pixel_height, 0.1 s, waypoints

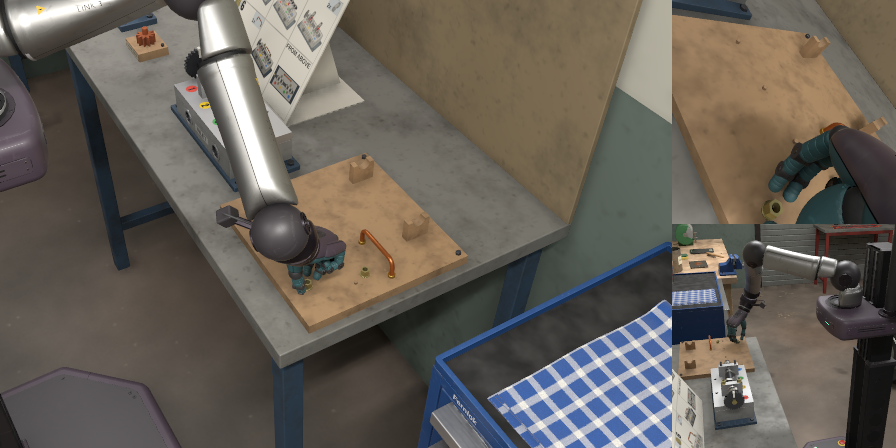R -17 951 877, -1 100 0, 43 1 90, 23, tips 15 28 124, 24 65 125, 6 66 126, -10 40 66, -21 39 59. Base. Camera 971, 2 69 73, 100 -3 0

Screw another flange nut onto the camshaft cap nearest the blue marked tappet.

R307280016500500500499t500500500i500500500m500500500r500500500l500500500 B500500500
